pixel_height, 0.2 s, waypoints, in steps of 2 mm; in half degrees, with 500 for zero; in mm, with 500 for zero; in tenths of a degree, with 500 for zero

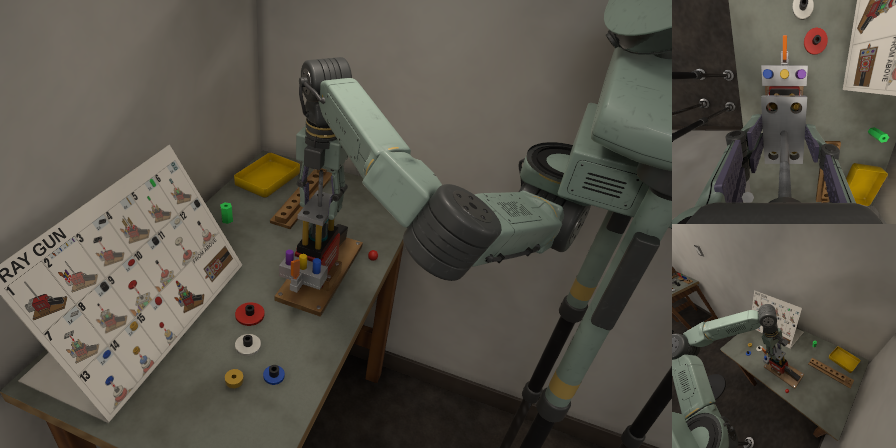R 3 593 845, 0 100 -1, -92 0 38, 51. Base. Camera 1571, 4 61 79, 100 -6 0

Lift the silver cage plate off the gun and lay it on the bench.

R320185507500500500494 B500500500
